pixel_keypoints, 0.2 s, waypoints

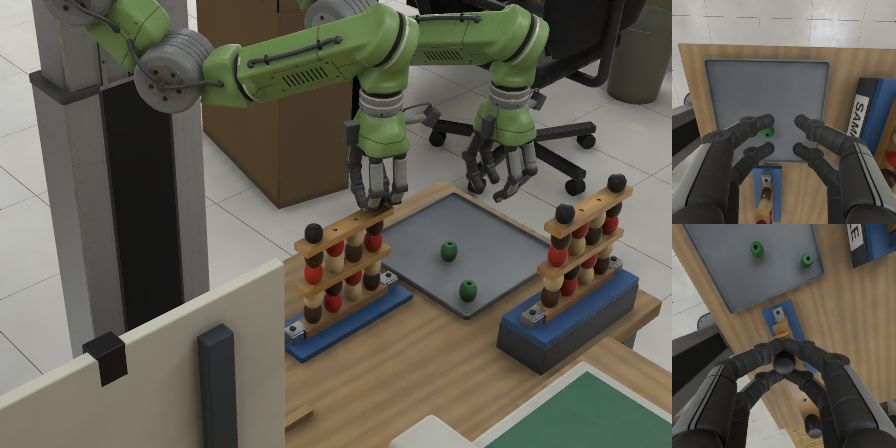R 57 -35 1523, -2 83 56, 39 53 -76, 0, tips 19 -7 145, 18 6 146, -18 6 145, -18 -6 145. L 253 -62 1657, -3 82 57, 68 43 -60, 22, tips 19 19 147, 18 -19 146, -18 -19 147, -18 19 146. Base. Camera 1019, 3 -82 -57

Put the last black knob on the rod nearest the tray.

R542353500532452503545470496t500490501i500512501m500510501r500490501 L667340500668447501650433499t500499500i500501500m500500500r500499500 B500500500
